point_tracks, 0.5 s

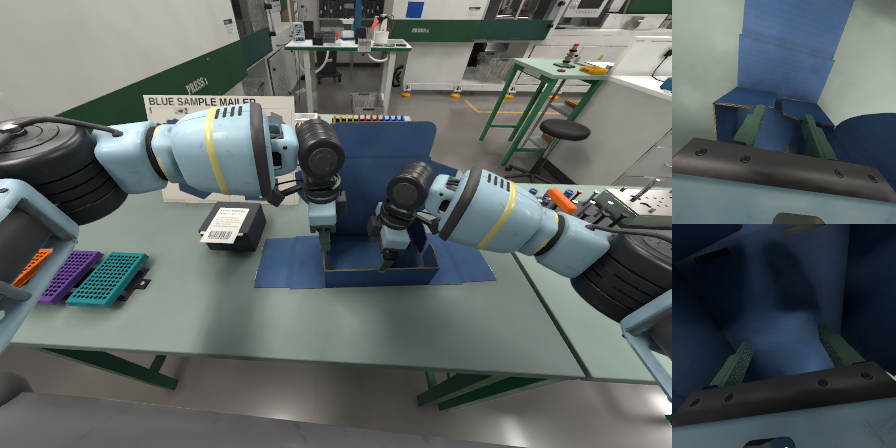R 99 74 549, -17 69 70, 3 72 -70, 92. L -24 24 500, 1 67 74, -4 -74 67, 52. Base. Head 5 46. Camera 462, 0 -70 -72
0: (392.7, 218.9, 0.465)
1: (372.2, 235.9, 0.588)
2: (379.2, 273.1, 0.510)
10: (321.0, 192.4, 0.411)
11: (324.2, 221.8, 0.524)
12: (324.3, 246.9, 0.476)
base: (0.000, 0.000, 0.000)
head: (0.086, 0.803)

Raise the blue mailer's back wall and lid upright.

0: (391.6, 224.5, 0.477)
1: (371.7, 240.0, 0.600)
2: (378.5, 277.0, 0.523)
10: (322.7, 198.5, 0.421)
11: (325.3, 226.7, 0.533)
12: (325.6, 250.2, 0.488)
